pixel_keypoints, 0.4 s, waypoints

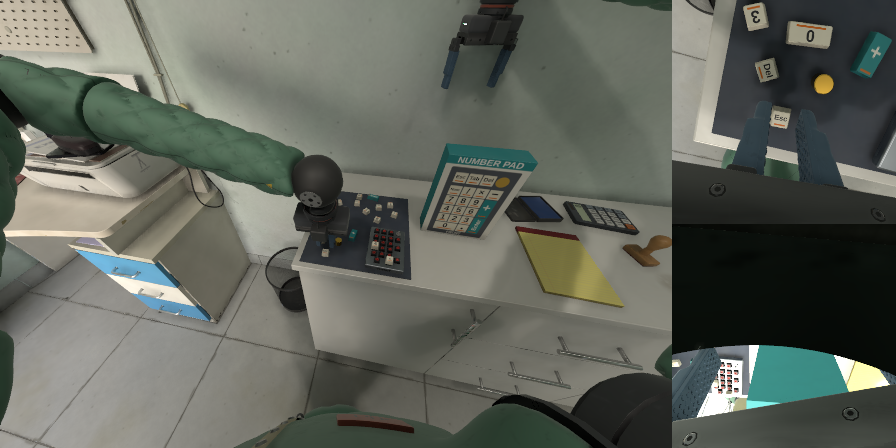R 328 -349 551, 0 71 70, 99 -8 8, 110. L -26 43 555, 3 55 83, 99 11 -11, 22. Camera 465, 0 -71 -70

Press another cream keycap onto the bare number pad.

R655188500606288501656286500 L485491530497533525480531524
